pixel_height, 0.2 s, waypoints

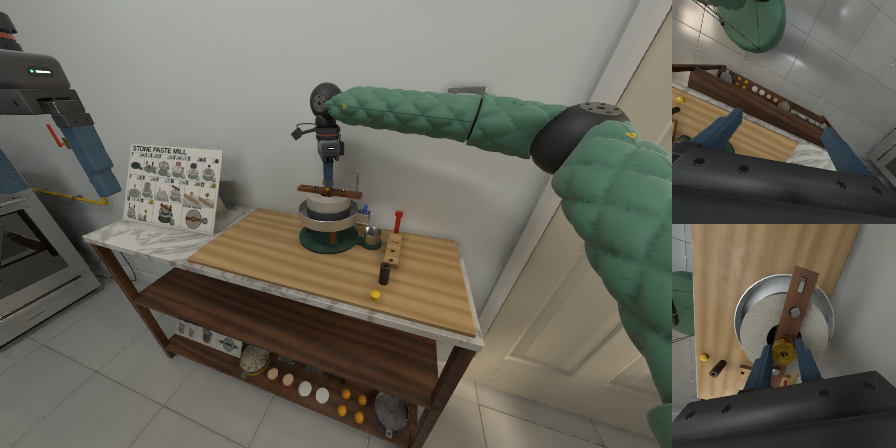R -23 235 649, 0 100 0, -18 0 98, 30. L -322 93 247, 0 100 0, -100 0 6, 110. Camera 447, 0 51 86, 100 0 0

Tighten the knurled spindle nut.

R327180212500516500470 L056182354500500500500
